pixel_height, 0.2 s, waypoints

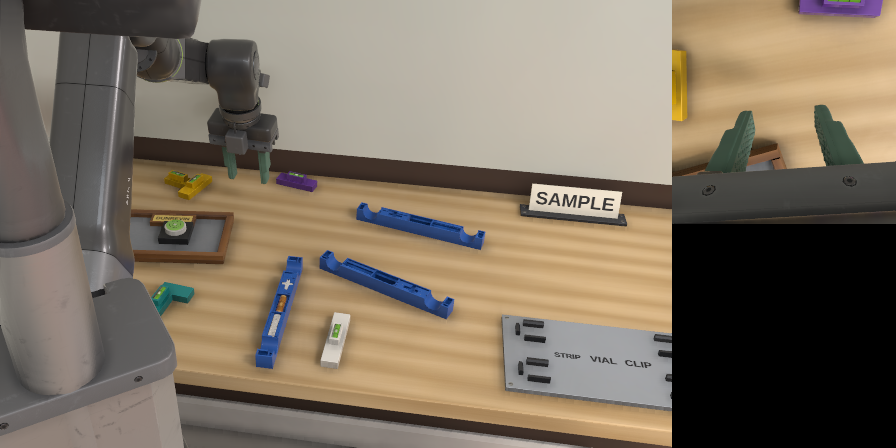R -143 687 1138, 3 99 15, 97 0 -24, 50. Camera 760, 1 57 82, 100 -2 0

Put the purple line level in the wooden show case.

R274163071508509497500
